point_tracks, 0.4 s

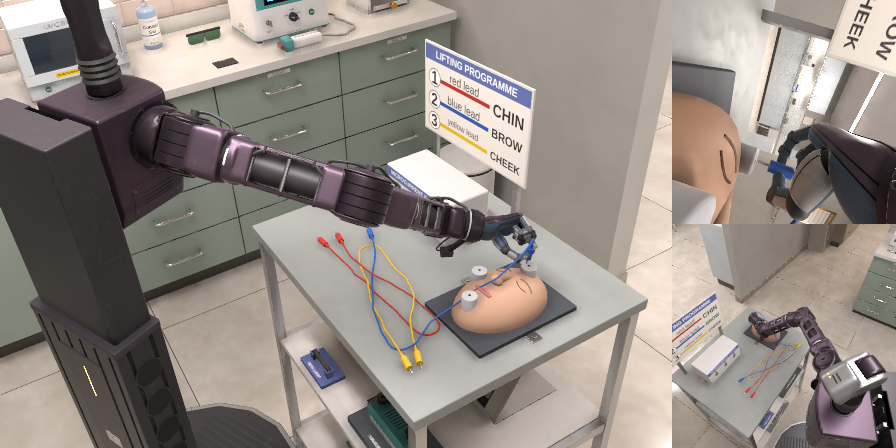R 384 57 1311, 71 65 -28, 70 -56 45, 3, tips 16 26 90, 20 46 92, 5 38 53, -9 36 47, -18 36 42. Base. Camera 938, -8 -82 -57
0: (485.7, 212.7, 1.345)
1: (530.1, 256.1, 1.306)
2: (536.8, 249.2, 1.316)
3: (0.016, 0.026, 0.090)
4: (0.020, 0.046, 0.092)
5: (0.005, 0.038, 0.053)
6: (-0.009, 0.036, 0.047)
7: (-0.018, 0.036, 0.042)
base: (0.000, 0.000, 0.000)

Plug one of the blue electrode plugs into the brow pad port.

0: (486.2, 214.5, 1.347)
1: (531.0, 257.5, 1.309)
2: (536.9, 251.4, 1.318)
3: (0.018, 0.033, 0.087)
4: (0.018, 0.038, 0.087)
6: (-0.009, 0.036, 0.046)
7: (-0.019, 0.036, 0.042)
